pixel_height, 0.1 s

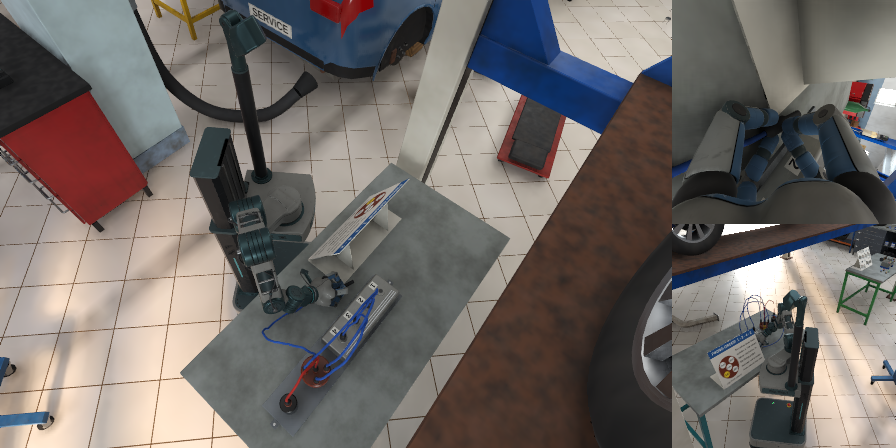R 79 1345 527, 66 62 42, 75 -56 -36, 12, tips 0 -23 156, 10 0 149, 0 8 149, -23 0 156. Base. Camera 1363, 4 86 52, 100 -4 0

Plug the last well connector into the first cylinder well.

R340286016500500500488t500524486i480500486m500481486r536500476 B500500500
